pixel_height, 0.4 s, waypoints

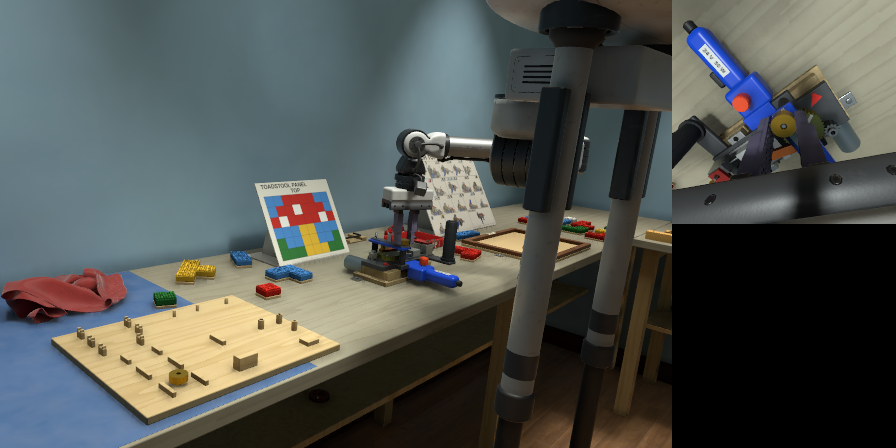R 182 290 1279, 0 100 0, -92 0 -39, 24. Base. Camera 397, 1 20 98, 100 -7 0

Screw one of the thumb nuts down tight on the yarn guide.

R403238107500601500476 B500500500
